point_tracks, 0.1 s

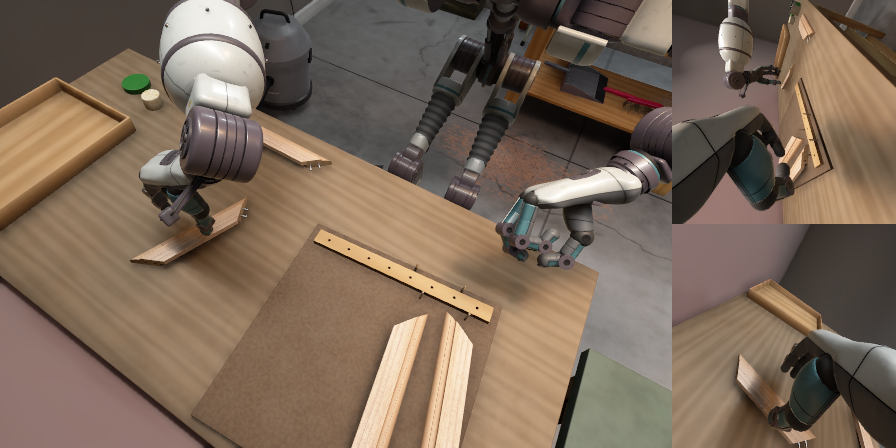R -260 -17 692, -5 54 84, -83 -49 27, 65, tips 21 15 154, 30 101 155, 6 101 155. L 296 62 601, -26 95 20, 96 26 0, 3, tips 24 -41 134, 27 -76 136, 9 -54 92. Base. Camera 640, 3 -56 -83
0: (164.4, 167.6, 0.592)
1: (203.6, 225.3, 0.681)
2: (167.8, 201.5, 0.704)
3: (0.021, 0.015, 0.154)
4: (0.030, 0.101, 0.155)
5: (0.006, 0.101, 0.155)
10: (560.4, 187.4, 0.577)
11: (538.3, 265.9, 0.601)
12: (523.3, 261.8, 0.601)
13: (0.024, -0.041, 0.134)
14: (0.027, -0.076, 0.136)
15: (0.009, -0.054, 0.092)
base: (0.000, 0.000, 0.000)

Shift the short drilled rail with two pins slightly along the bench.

0: (161.8, 169.8, 0.588)
1: (197.2, 230.6, 0.674)
2: (169.9, 199.7, 0.704)
10: (560.2, 187.6, 0.578)
11: (538.0, 266.1, 0.602)
12: (523.2, 262.0, 0.602)
13: (0.024, -0.041, 0.133)
14: (0.027, -0.075, 0.136)
15: (0.009, -0.055, 0.092)
